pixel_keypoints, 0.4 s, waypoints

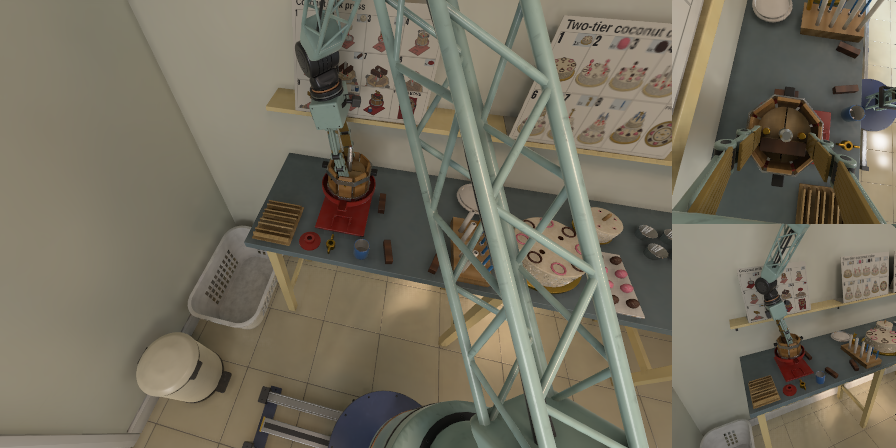R 34 -212 956, 24 62 75, -23 79 -57, 89. Base. Camera 844, 0 -59 -81

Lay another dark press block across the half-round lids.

R500349479511382482505413481 B500500500
